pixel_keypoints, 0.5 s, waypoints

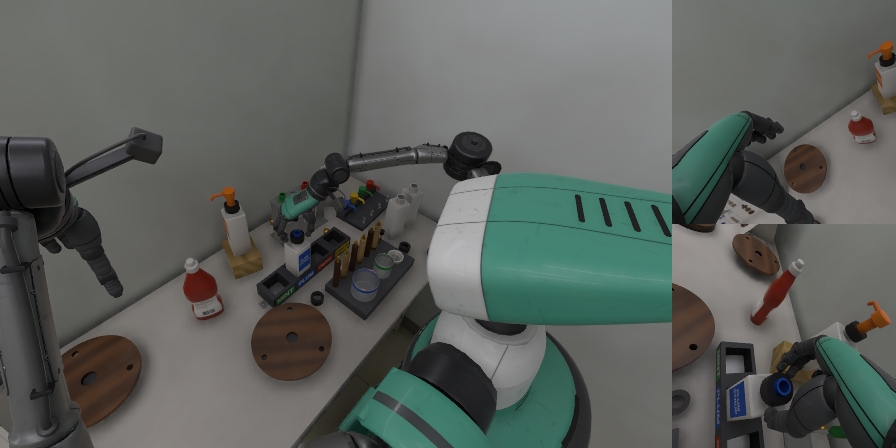R -108 29 846, -6 71 70, -97 13 -22, 47, tips 15 16 124, 24 78 125, 6 78 125, -10 40 66, -21 39 60. L -309 47 396, -6 72 69, 74 50 -45, 96, tips 15 12 123, 21 -106 124, 4 -106 125, -13 -107 122, -28 -104 102. Base. Camera 800, 7 -72 -69

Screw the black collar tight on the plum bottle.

R459464503466505514453523488t500500500i500500500m500500500r500500500l500500500 L203441501 B500500500
